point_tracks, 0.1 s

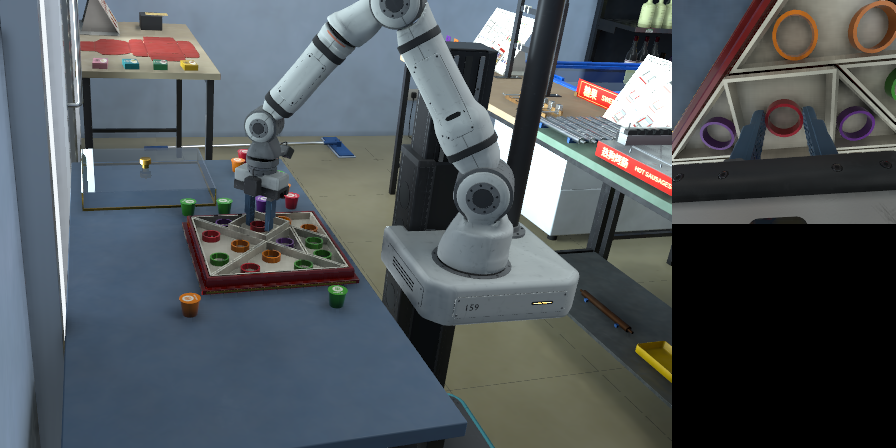R -168 -4 1594, -9 91 40, 88 26 -39, 38. Base. Camera 1478, 9 -91 -40
0: (261.1, 169.7, 1.546)
1: (247.5, 217.7, 1.606)
2: (269.8, 224.5, 1.583)
base: (0.000, 0.000, 0.000)

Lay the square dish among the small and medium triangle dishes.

0: (260.9, 173.7, 1.550)
1: (249.2, 222.0, 1.607)
2: (267.6, 227.7, 1.589)
